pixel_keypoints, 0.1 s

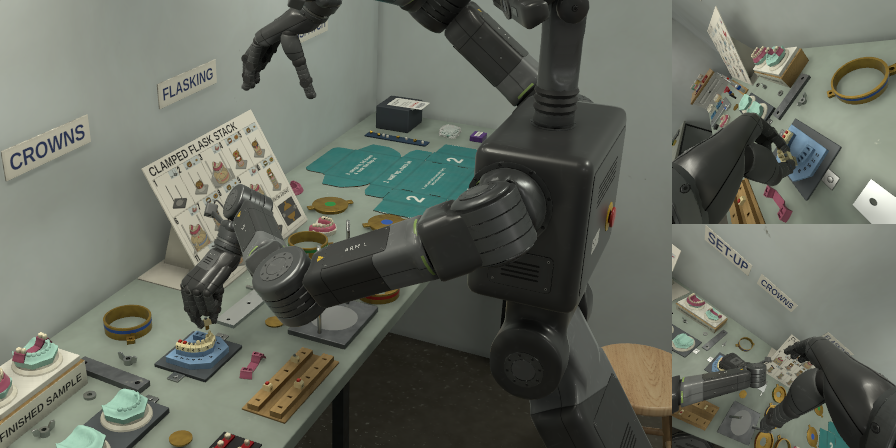R -94 -225 1479, 0 90 43, -90 -19 40, 96, tips 15 -12 123, 21 106 124, 4 106 125, -13 107 122, -28 104 102. L -239 176 1656, 5 92 38, 76 -28 58, 3, tips 15 -34 124, 16 -59 125, 7 -46 62, -10 -43 56, -22 -41 51. Base. Camera 944, 0 -90 -43

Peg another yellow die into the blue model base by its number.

R441186499474302499413288499 L363558501375644500366648502t501488497i502511496m500500500r500501500l500500501 B500500500
